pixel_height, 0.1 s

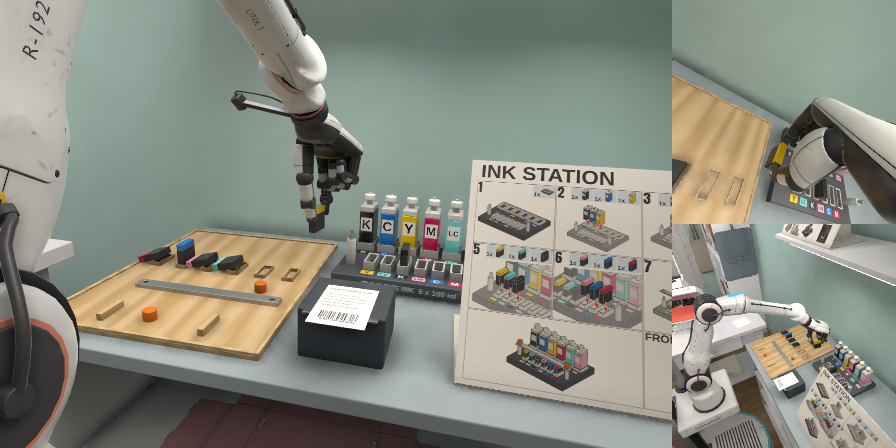R -29 215 841, 1 100 0, 40 0 92, 22, tips 21 34 177, 21 95 179, 9 62 94, -14 58 83, -30 58 75. Base. Camera 347, 1 28 96, 100 -2 0

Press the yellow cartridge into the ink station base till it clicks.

R340201150499494500485t500511498i501489498m500501497r499501497l500501498 B500500500
